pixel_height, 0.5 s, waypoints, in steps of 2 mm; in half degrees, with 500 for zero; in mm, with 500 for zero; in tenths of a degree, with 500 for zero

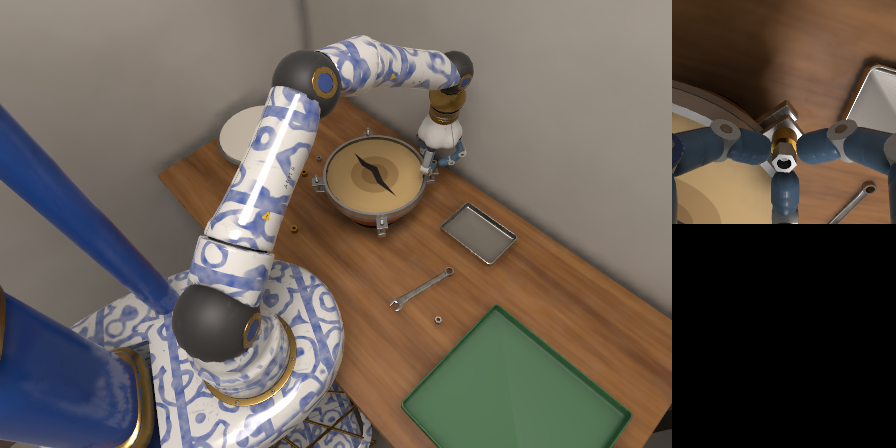R 175 748 651, -2 100 -1, 47 0 -88, 19, tips 0 -18 132, 15 9 133, -14 9 132. Base. Camera 1642, -6 83 55, 100 7 0

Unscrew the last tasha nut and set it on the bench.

R432164446498601499490t500505500i497498500m504497501
